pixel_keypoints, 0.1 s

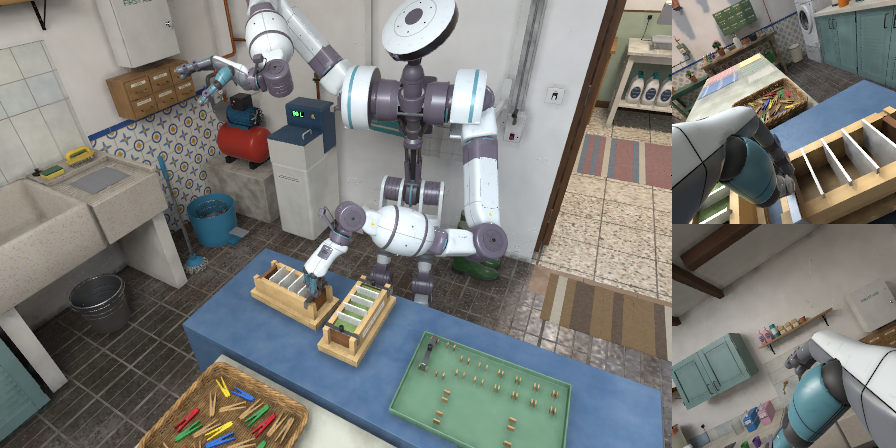R -419 -405 1207, -83 53 -16, -55 -74 40, 119, tips 21 -14 152, 30 130 154, 6 130 155. L -62 193 1279, -9 76 64, 56 -49 66, 1, tips 21 -46 153, 30 -66 154, 5 -69 155. Base. Camera 1024, -5 -81 -58

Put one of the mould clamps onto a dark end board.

R392264500 L483553503480591500478594505t499493498i500503499m501505498 B500500500
